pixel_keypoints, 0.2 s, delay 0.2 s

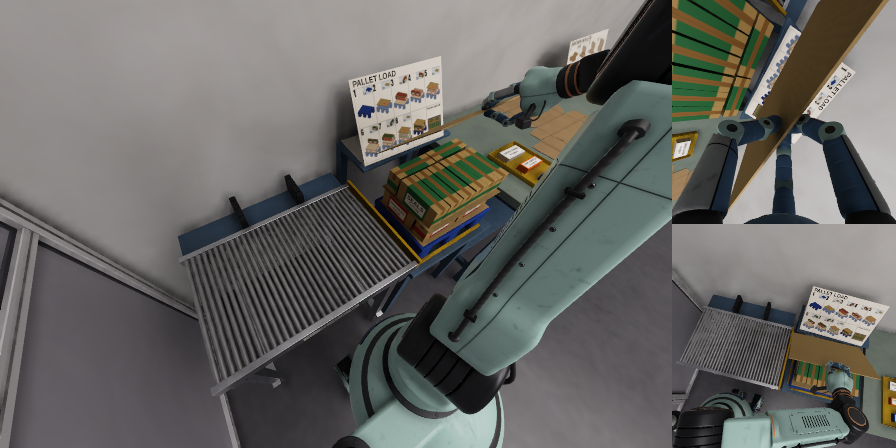R 383 -293 586, -39 -14 91, -35 -89 -29, 0, tips 0 -11 144, 5 3 142, -5 3 142. Base. Head -31 55. Camera 748, 0 -57 -82

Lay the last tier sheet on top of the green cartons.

R709376647657379609658361592t500519488i479488483m521488482 B500500500
